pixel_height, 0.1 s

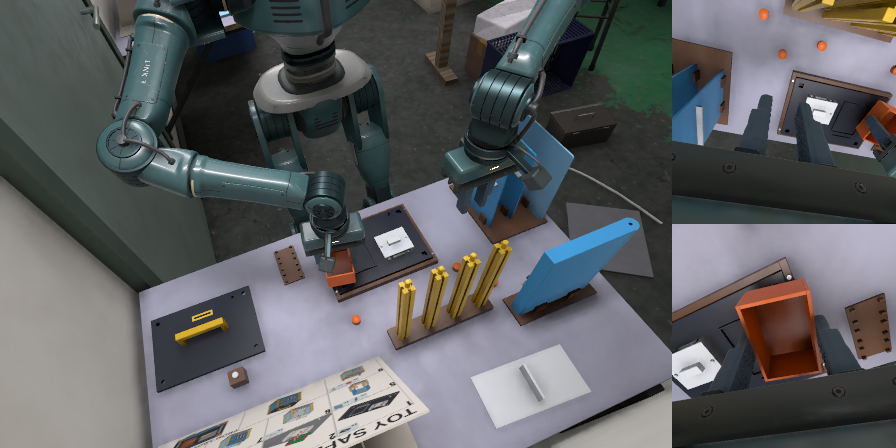R -66 693 403, 0 100 0, -98 0 -18, 55. L 175 544 417, 0 100 0, -93 0 -36, 24. Base. Camera 768, -8 81 58, 100 10 0

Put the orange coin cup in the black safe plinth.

R350246076500484500491 L471201224
